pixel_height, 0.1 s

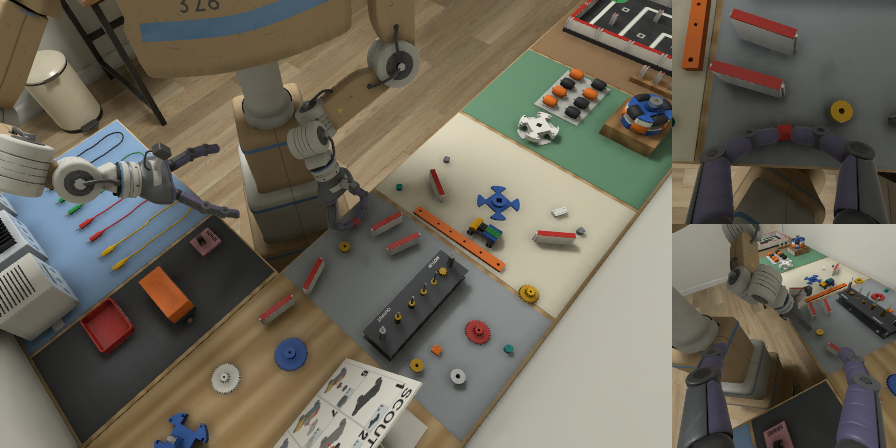R -264 626 487, 75 55 36, 33 16 -93, 126, tips 0 -74 146, 0 74 147. L -19 854 520, 38 87 -33, -66 0 -76, 11, tips 0 15 129, 0 -13 130. Base. Camera 865, -7 85 52, 100 8 0

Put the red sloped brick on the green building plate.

R221179239 L364216046500506500489t500498499i500505498
